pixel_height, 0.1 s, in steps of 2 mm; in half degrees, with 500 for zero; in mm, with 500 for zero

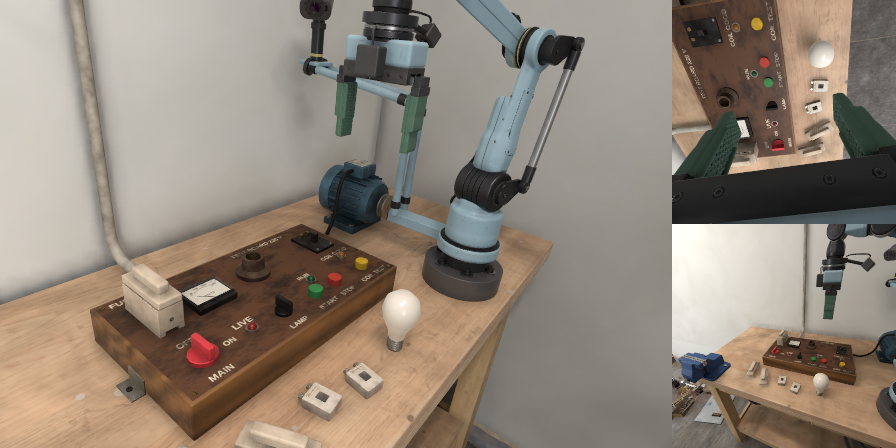R 66 130 584, 0 100 0, 81 0 -59, 94. Camera 1340, 4 42 91, 100 -9 0

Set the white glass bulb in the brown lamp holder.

R383161588500484500480
